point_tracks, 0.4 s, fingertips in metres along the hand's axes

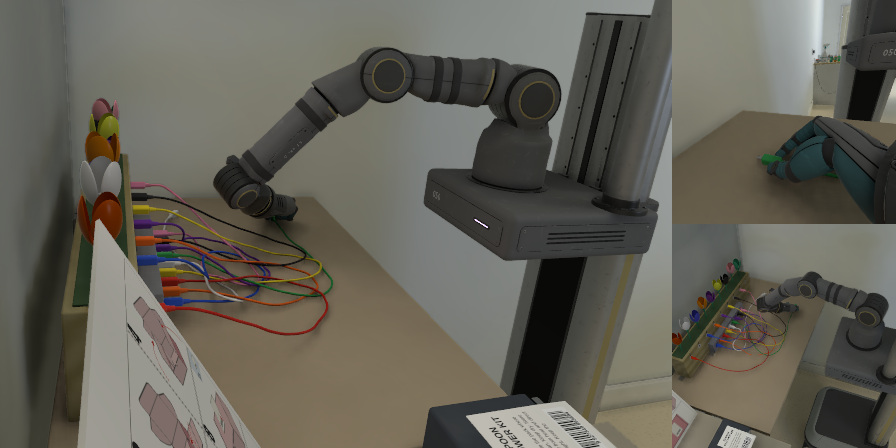R -128 -15 1228, -30 34 89, 95 -2 33, 1, tips 14 30 105, 13 51 106, 5 37 62. Base. Camera 413, 10 -94 -33
0: (286.1, 193.3, 1.122)
1: (267.8, 215.9, 1.225)
2: (278.0, 215.7, 1.232)
3 thumb: (0.014, 0.030, 0.105)
4 index: (0.013, 0.051, 0.106)
5 middle: (0.005, 0.037, 0.062)
base: (0.000, 0.000, 0.000)

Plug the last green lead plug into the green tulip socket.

0: (286.8, 189.0, 1.120)
1: (268.0, 212.1, 1.222)
2: (277.5, 211.9, 1.229)
3 thumb: (0.015, 0.050, 0.096)
4 index: (0.016, 0.030, 0.097)
5 middle: (0.005, 0.037, 0.057)
